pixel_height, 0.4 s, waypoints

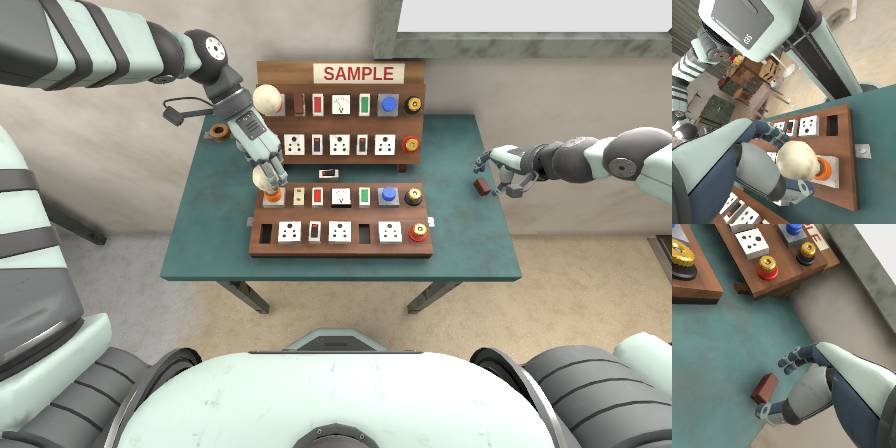R 340 532 379, 0 100 0, -29 0 96, 53, tips 13 6 104, 20 72 106, 5 72 105, -8 34 56. L -135 445 334, 0 100 0, -72 0 69, 58, tips 13 -4 104, 20 -75 105, 5 -75 106, -8 -34 52. Base. Head 0 63. Camera 571, 0 89 45, 100 0 0

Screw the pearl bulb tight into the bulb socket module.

R487179039500500500501t500500500i500500500m500500500r500500500 L264171126500403499501t500501500i500501500m500500500r500500503 B500500500
